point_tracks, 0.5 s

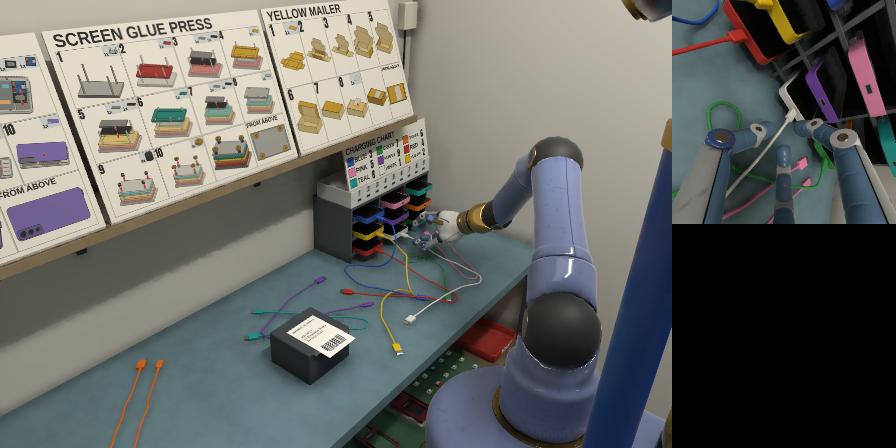R 229 32 1523, -64 22 73, 40 -72 57, 26, tips 0 -21 146, 19 11 147, -18 10 147. Base. Camera 759, 0 -89 -45
0: (453.3, 225.2, 1.435)
1: (415.7, 240.9, 1.510)
2: (421.0, 228.7, 1.537)
3: (0.000, -0.021, 0.146)
4: (0.019, 0.011, 0.147)
5: (-0.018, 0.010, 0.147)
base: (0.000, 0.000, 0.000)

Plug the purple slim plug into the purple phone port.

0: (477.1, 218.8, 1.377)
1: (437.5, 235.0, 1.455)
2: (442.1, 222.9, 1.478)
3: (0.000, -0.019, 0.146)
4: (0.016, 0.009, 0.146)
5: (-0.016, 0.009, 0.146)
